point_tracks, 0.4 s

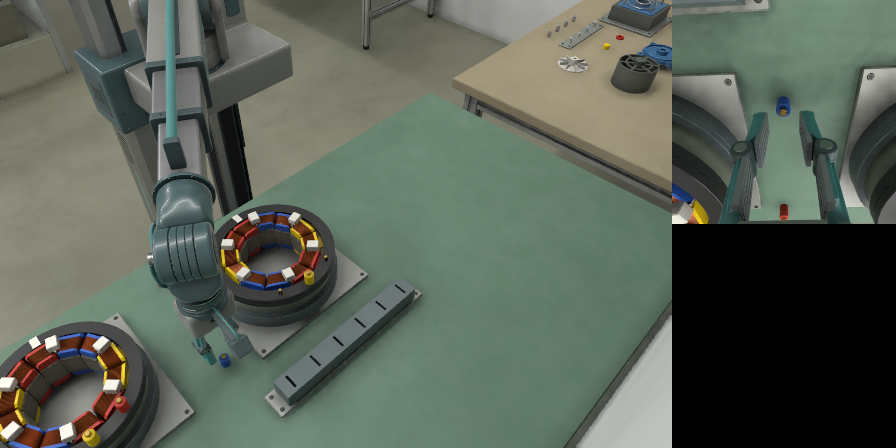R -183 192 801, 1 68 73, -73 51 -46, 29. Base. Camera 767, -1 -69 -73
0: (203.1, 301.3, 0.713)
1: (231.2, 335.5, 0.812)
2: (205.2, 354.8, 0.789)
base: (0.000, 0.000, 0.000)

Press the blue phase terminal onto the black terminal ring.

0: (204.9, 304.8, 0.721)
1: (232.4, 338.5, 0.819)
2: (206.6, 357.6, 0.797)
